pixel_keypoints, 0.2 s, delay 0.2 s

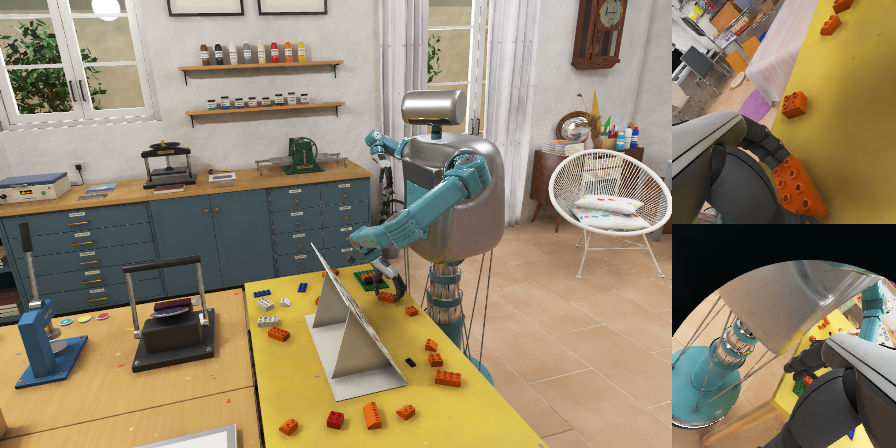R 229 -191 1946, 4 94 32, 26 30 -92, 96, tips 15 -12 123, 21 106 124, 4 106 125. L 185 252 1491, 5 94 33, -87 -12 48, 61, tips 15 -8 124, 21 -83 125, 4 -84 125. Base. Camera 756, -5 -94 -33

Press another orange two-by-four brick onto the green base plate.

R548399500t500500500i500500500 L544537524536581517554584530t501485499i499509500m500504499
